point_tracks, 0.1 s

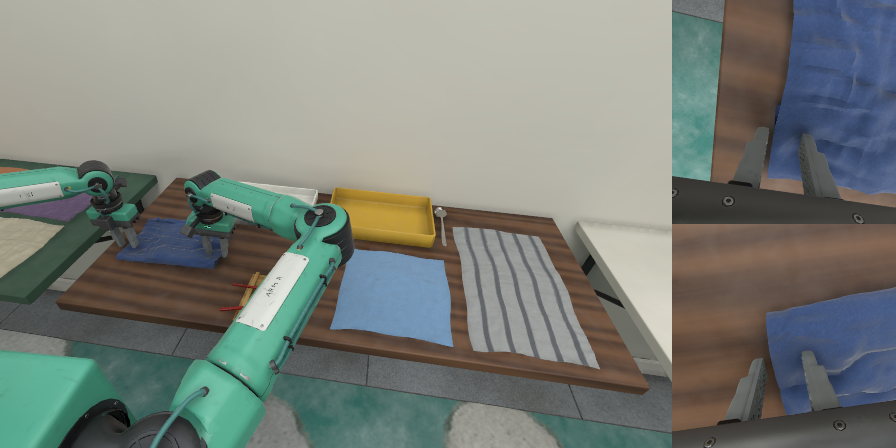R -331 76 970, -8 78 62, -99 -13 4, 34. L -589 52 986, 1 79 61, 99 6 -9, 30. Base. Camera 698, 4 -78 -62
0: (209.5, 216.0, 0.896)
1: (225.4, 251.4, 0.969)
2: (206.4, 248.9, 0.971)
10: (109.4, 206.5, 0.913)
11: (134.9, 241.9, 0.984)
12: (118.4, 240.8, 0.988)
base: (0.000, 0.000, 0.000)

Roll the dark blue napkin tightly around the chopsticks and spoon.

0: (210.4, 218.7, 0.901)
1: (226.1, 253.7, 0.975)
2: (207.2, 251.2, 0.977)
10: (110.5, 209.4, 0.918)
11: (135.8, 244.4, 0.989)
12: (119.4, 243.3, 0.993)
